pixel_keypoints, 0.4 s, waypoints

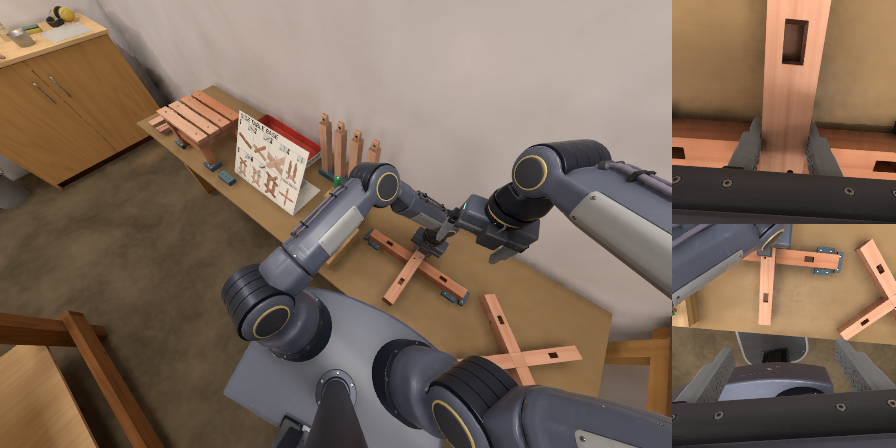R 277 46 473, 0 51 86, 87 42 -25, 100. L 328 112 868, 1 51 86, 77 55 -33, 38. Base. Camera 856, 0 -51 -86

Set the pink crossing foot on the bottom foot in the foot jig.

R666485500 L593523510588548511577538507
